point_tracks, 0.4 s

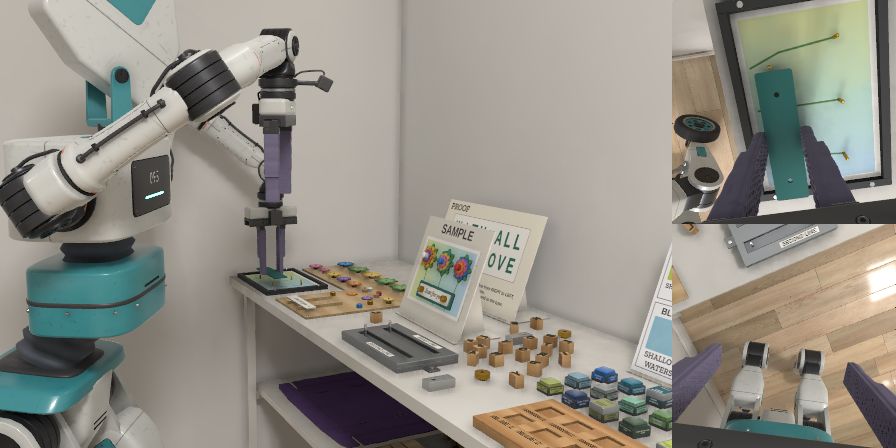R -104 -60 1341, 0 99 15, -8 15 -98, 128. L -168 118 1919, 0 99 14, 90 -6 43, 35. Base. Camera 448, 0 -99 -15
0: (277.4, 124.0, 1.323)
1: (284.1, 186.1, 1.414)
2: (271.3, 194.9, 1.269)
10: (269.9, 222.7, 1.902)
11: (280.4, 267.2, 1.931)
12: (260.6, 269.1, 1.908)
base: (0.000, 0.000, 0.000)

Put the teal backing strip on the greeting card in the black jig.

0: (277.4, 124.1, 1.323)
1: (284.2, 186.2, 1.414)
2: (271.3, 195.0, 1.268)
10: (264.1, 226.3, 1.927)
11: (273.6, 270.3, 1.956)
12: (255.6, 272.0, 1.934)
